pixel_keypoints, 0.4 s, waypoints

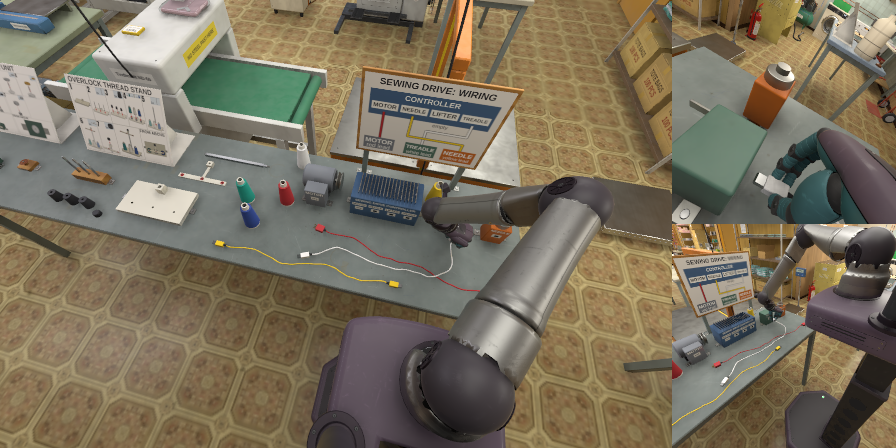R 404 44 1007, 5 34 94, 97 20 -13, 12, tips 15 33 124, 23 60 126, 6 60 125, -10 42 56, -22 42 51. Base. Camera 953, 0 -50 -86

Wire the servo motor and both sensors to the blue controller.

R628498504612515503618517504t503526489i498486495m499487494r500500500l501499500 B500500500
